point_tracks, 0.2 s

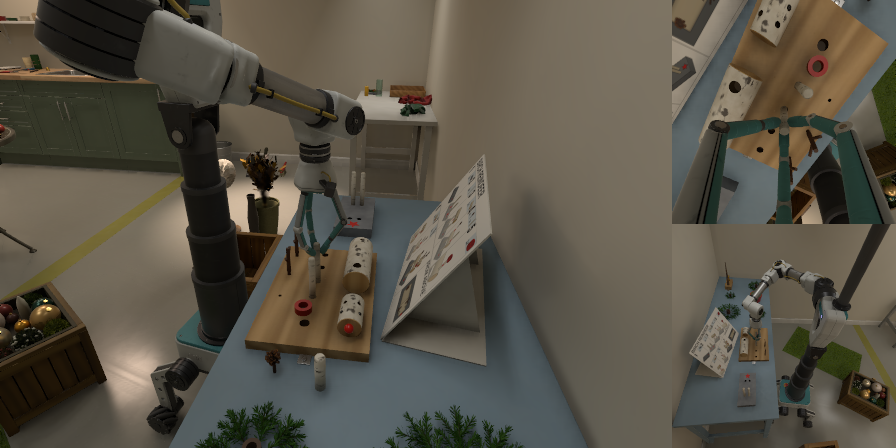R -42 54 812, -1 89 46, -99 -7 12, 9, tips 0 -11 198, 10 6 199, -8 5 199. Base. Camera 511, 1 -89 -46
0: (314.9, 197.3, 0.757)
1: (322.4, 248.4, 0.811)
2: (309.3, 247.4, 0.814)
3: (0.000, -0.011, 0.198)
4: (0.010, 0.006, 0.199)
5: (-0.008, 0.005, 0.199)
base: (0.000, 0.000, 0.000)

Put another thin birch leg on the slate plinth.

0: (315.3, 187.3, 0.751)
1: (320.8, 239.3, 0.805)
2: (311.7, 238.6, 0.807)
3: (0.000, -0.003, 0.195)
4: (-0.002, -0.001, 0.194)
5: (0.004, -0.002, 0.194)
